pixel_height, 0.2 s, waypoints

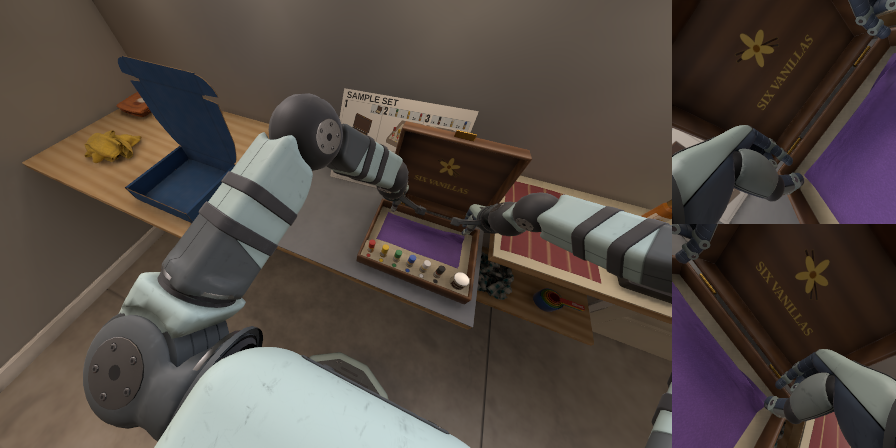R 371 566 376, -1 100 0, 35 1 94, 6, tips 13 26 105, 13 53 105, 5 37 62, -9 34 55. L 182 565 461, -1 100 0, -47 0 -88, 6, tips 13 -26 104, 13 -53 106, 5 -36 62, -8 -34 55. Base. Head 24 55. Camera 649, 0 82 57, 100 0 0

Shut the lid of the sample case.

R469222125499500499504t500496500i500503500m500500500r500500500 L388202119500500500503t500503500i500497500m500500499r500500500 B500499500 E499500
